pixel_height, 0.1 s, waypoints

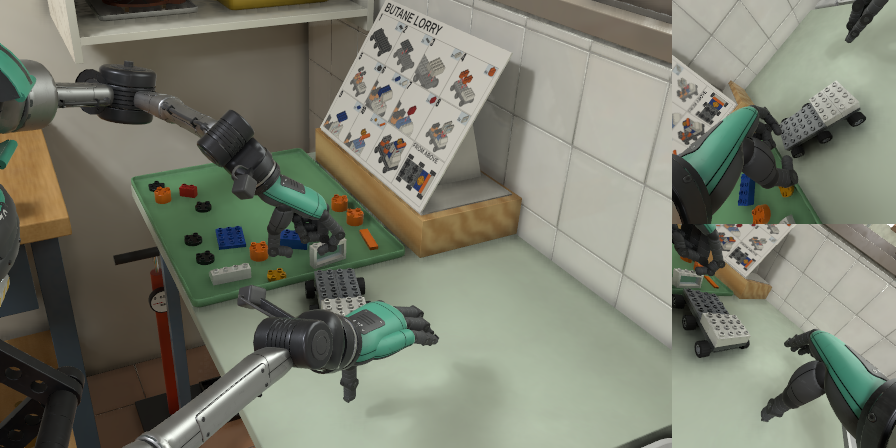R 64 610 726, 21 92 32, 68 -38 63, 96, tips 15 -12 123, 21 106 124, 4 106 125, -13 107 122, -28 104 102. L -42 591 941, 0 100 1, -99 0 -16, 21, tips 17 -23 106, 16 -75 108, 6 -43 74, -10 -40 66, -21 -39 59. Base. Camera 674, 1 49 87, 100 -1 0

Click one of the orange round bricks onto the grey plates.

R379359065r500500500 L285243079500501503499t500503500i500502499m501500500r500499500l500500500 B500500500
